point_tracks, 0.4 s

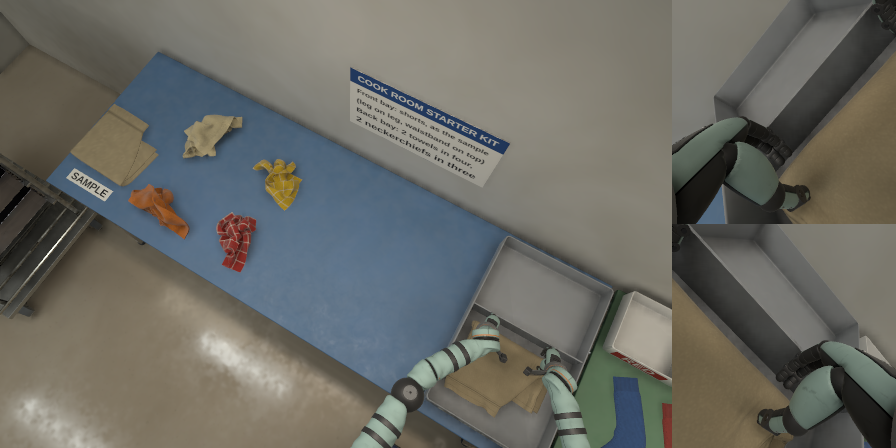R 669 445 1574, -3 42 91, 52 -77 37, 36, tips 13 15 104, 17 63 106, 4 64 105. L 500 349 1612, -3 42 91, -56 75 -36, 35, tips 12 -15 104, 18 -63 105, 3 -62 105. Base. Camera 1707, -2 -34 -94
0: (557.2, 353.5, 1.465)
1: (537.6, 367.5, 1.563)
2: (543.8, 352.5, 1.584)
3: (0.013, 0.015, 0.104)
4: (0.017, 0.063, 0.106)
5: (0.004, 0.064, 0.105)
10: (497.1, 319.4, 1.503)
11: (481.4, 334.8, 1.602)
12: (488.9, 321.1, 1.622)
13: (0.012, -0.015, 0.104)
14: (0.018, -0.063, 0.105)
15: (0.003, -0.062, 0.105)
base: (0.000, 0.000, 0.000)

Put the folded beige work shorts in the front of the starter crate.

0: (561.6, 355.3, 1.426)
1: (541.6, 368.5, 1.527)
2: (548.1, 353.0, 1.546)
4: (0.017, 0.064, 0.105)
10: (499.0, 320.0, 1.464)
11: (483.3, 335.0, 1.565)
12: (491.1, 320.8, 1.583)
13: (0.012, -0.014, 0.104)
15: (0.003, -0.064, 0.106)
